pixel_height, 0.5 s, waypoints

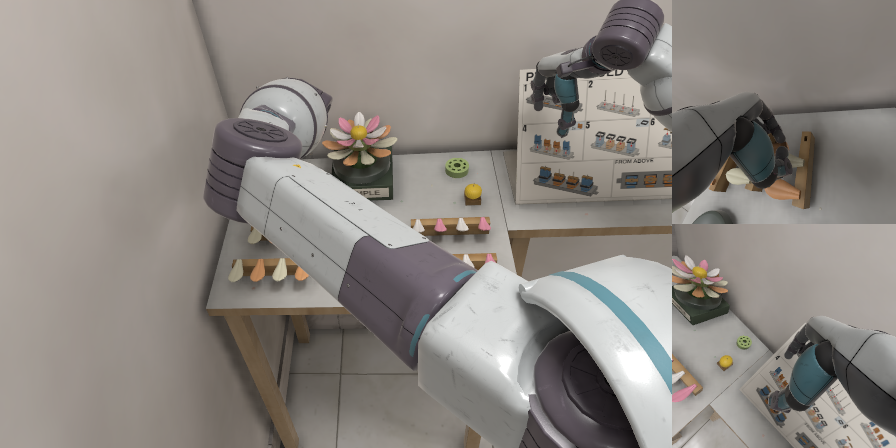R 358 679 902, 0 100 0, -25 0 97, 46, tips 22 12 153, 22 103 155, 8 54 93. L -242 856 930, 0 100 8, 88 -4 47, 0, tips 24 -43 133, 27 -71 135, 8 -55 80. Base. Camera 928, -8 72 69, 99 11 0

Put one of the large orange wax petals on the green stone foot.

R550114249500500500499t500500500i500500500m500500500 L291196085504407499500t502493497i501505497m500500500 B500500500
